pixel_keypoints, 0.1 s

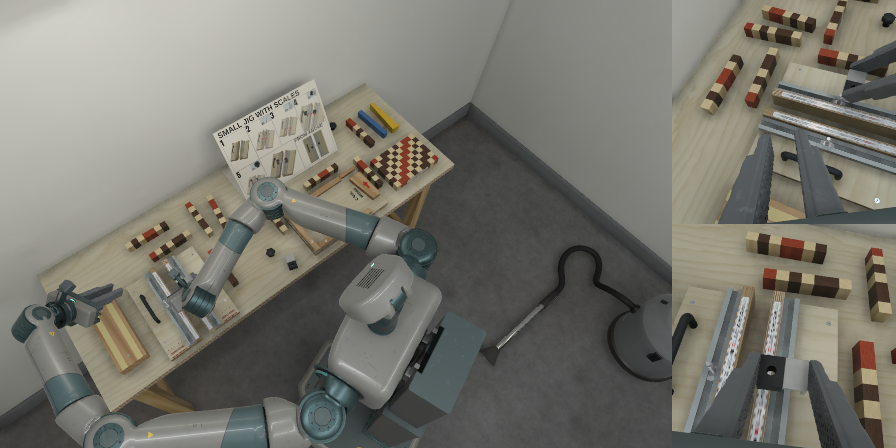R -468 181 1429, -43 -8 90, 77 -55 32, 46. L -632 189 1300, 24 -16 96, 92 36 -17, 22. Base. Camera 1472, 2 -47 -88

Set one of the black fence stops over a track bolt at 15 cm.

R340626492328619494344603492 L246618500 B500500500
